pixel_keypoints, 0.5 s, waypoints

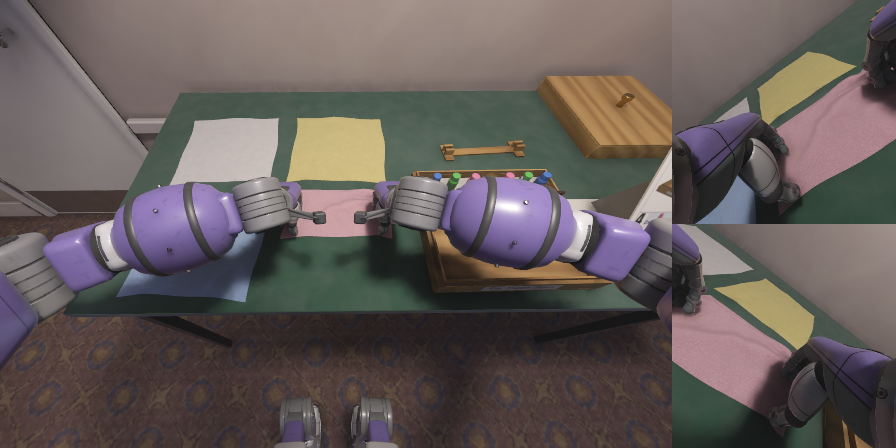R 101 -13 594, 0 53 85, -2 -85 53, 46, tips 15 16 124, 21 78 125, 4 77 126, -13 78 122. L -93 -11 593, 0 53 85, 1 85 -53, 46, tips 15 -16 125, 21 -77 126, 4 -77 125, -13 -78 121. Base. Head 0 58. Camera 1296, 0 -53 -85

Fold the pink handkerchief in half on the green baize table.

R552441510543507513541477504t500505500i500495500m500495500r500494500 L451443510459509513460479504t500494500i500505500m500505500r500505500
